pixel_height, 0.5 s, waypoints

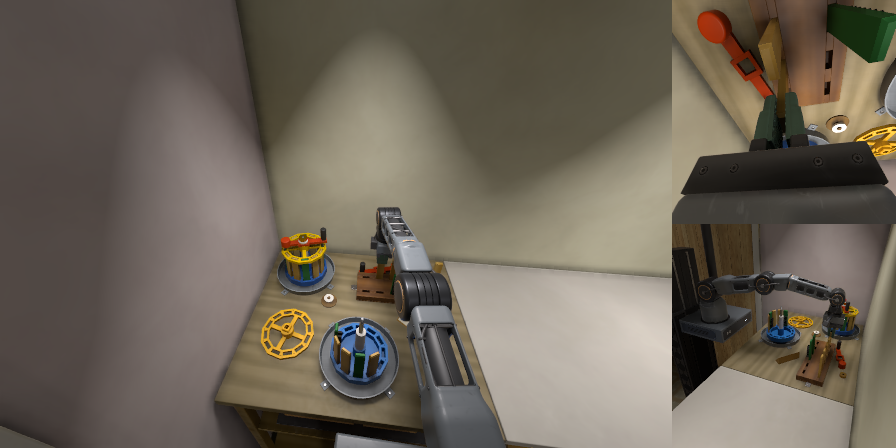R 173 636 656, 0 100 0, -12 0 -99, 8. Base. Camera 769, 0 59 81, 100 0 0

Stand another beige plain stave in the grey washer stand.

R383256188500482500492 B500500500
